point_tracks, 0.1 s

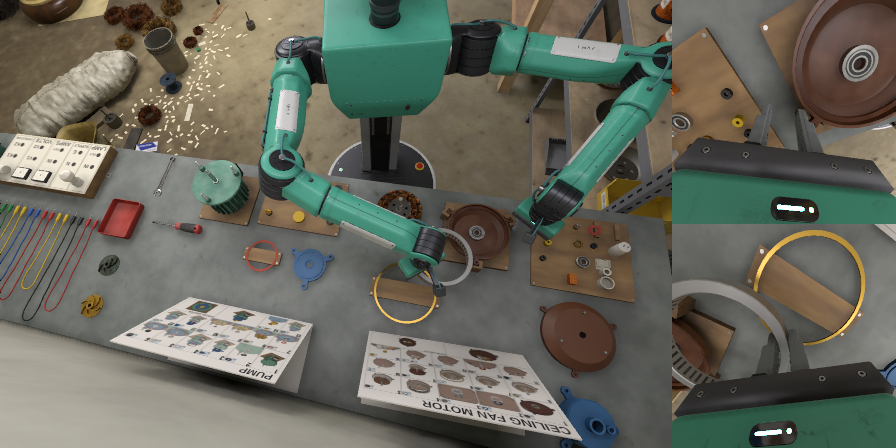R 228 131 930, 11 38 92, -88 47 -9, 13. L 544 22 961, 11 38 92, -66 -67 36, 31. Base. Camera 1810, -12 -38 -92
0: (421.4, 257.1, 0.820)
1: (421.1, 266.5, 0.931)
2: (411.0, 272.2, 0.928)
10: (540.9, 213.8, 0.851)
11: (514.5, 224.8, 0.970)
12: (529.5, 236.6, 0.952)
base: (0.000, 0.000, 0.000)

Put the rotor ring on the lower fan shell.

0: (420.9, 257.0, 0.817)
1: (419.4, 267.2, 0.928)
2: (413.3, 270.7, 0.926)
10: (561.5, 215.2, 0.845)
11: (532.6, 226.2, 0.964)
12: (548.2, 238.0, 0.946)
